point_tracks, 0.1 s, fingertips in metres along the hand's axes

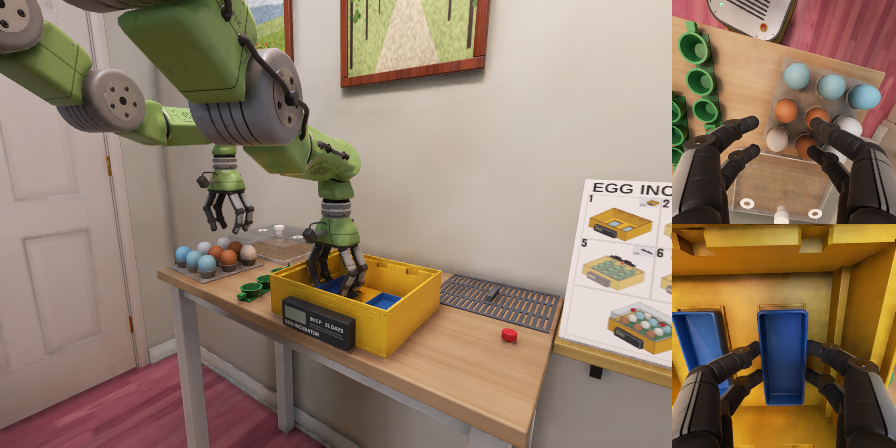R 0 129 714, 0 98 21, -79 -13 59, 45, tips 18 -31 146, 18 30 146, -18 30 146, -18 -31 146. L -281 6 896, 0 98 21, -90 -9 43, 56, tips 18 36 147, 18 -36 147, -18 -36 147, -18 36 147. Base. Camera 320, 0 -98 -21
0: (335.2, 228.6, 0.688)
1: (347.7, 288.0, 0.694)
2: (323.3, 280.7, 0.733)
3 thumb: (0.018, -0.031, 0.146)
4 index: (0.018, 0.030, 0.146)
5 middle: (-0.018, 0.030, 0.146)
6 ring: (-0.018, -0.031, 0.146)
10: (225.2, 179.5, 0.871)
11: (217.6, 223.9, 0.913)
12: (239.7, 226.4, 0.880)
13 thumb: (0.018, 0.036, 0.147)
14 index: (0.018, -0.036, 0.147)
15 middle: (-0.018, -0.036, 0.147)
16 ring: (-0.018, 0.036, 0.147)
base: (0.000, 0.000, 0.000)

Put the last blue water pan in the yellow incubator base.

0: (335.1, 235.6, 0.691)
1: (344.6, 293.7, 0.701)
2: (325.9, 287.8, 0.731)
3 thumb: (0.018, -0.018, 0.142)
4 index: (0.018, 0.012, 0.141)
5 middle: (-0.018, 0.011, 0.141)
6 ring: (-0.018, -0.012, 0.141)
10: (225.3, 179.4, 0.871)
11: (217.5, 223.8, 0.913)
12: (239.9, 226.4, 0.880)
14 index: (0.018, -0.037, 0.147)
15 middle: (-0.018, -0.037, 0.147)
16 ring: (-0.018, 0.037, 0.147)
